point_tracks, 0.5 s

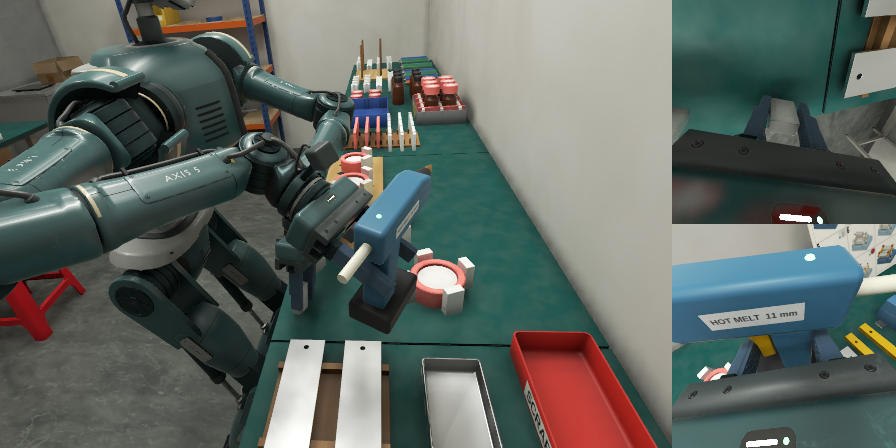R 69 50 460, 79 60 -14, -50 49 -71, 58. L -60 134 712, -2 95 30, -40 27 -88, 34. Base. Camera 513, -8 -85 -52
0: (314.3, 204.5, 0.477)
1: (406.2, 247.6, 0.488)
2: (380.0, 285.3, 0.432)
10: (301.7, 234.1, 0.675)
11: (294.8, 303.2, 0.688)
12: (308.9, 290.3, 0.735)
base: (0.000, 0.000, 0.000)

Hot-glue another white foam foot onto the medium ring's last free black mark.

0: (313.8, 203.7, 0.476)
1: (405.4, 247.4, 0.486)
2: (380.1, 283.6, 0.433)
10: (301.5, 234.0, 0.675)
11: (295.5, 302.3, 0.690)
12: (307.9, 290.9, 0.732)
